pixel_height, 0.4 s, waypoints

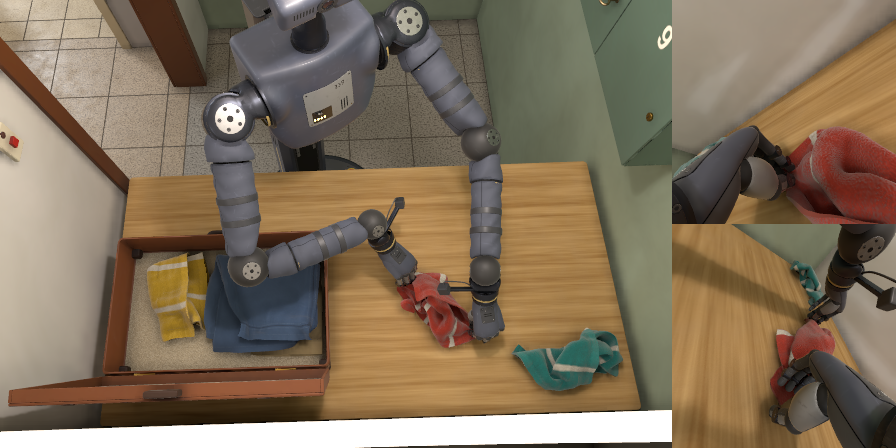R 144 1383 393, -6 100 -1, 80 4 -60, 28, tips 16 25 125, 21 68 125, 4 68 125, -13 68 122, -27 71 109. L 332 1384 221, 1 100 -1, -19 2 98, 0, tips 14 -36 125, 22 -50 126, 2 -50 126, -13 -47 122, -28 -49 109. Base. Camera 1402, -2 94 35, 100 2 0

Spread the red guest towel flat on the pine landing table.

R398266016501500500501t500500500i500501501m501500500r499500499l500500500 L473329017500500500500t508452471i495527485m503514492r500500500l500500500 B500500500
